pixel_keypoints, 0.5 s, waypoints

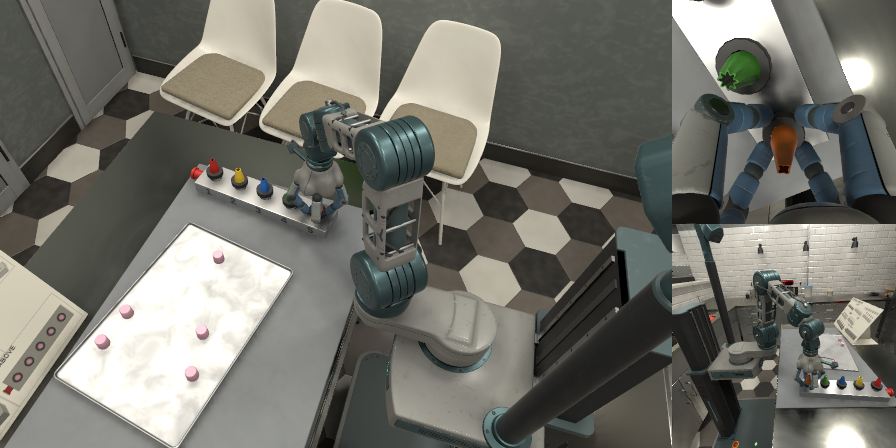R -45 -37 1189, -6 61 79, 100 8 1, 36, tips 0 -28 157, 27 0 157, 0 28 157, -28 0 157. Base. Camera 993, 5 -60 -79

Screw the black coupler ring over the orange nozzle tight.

R482421493467471493494473495t500494500i506500500m500506500r494500500 B500500500
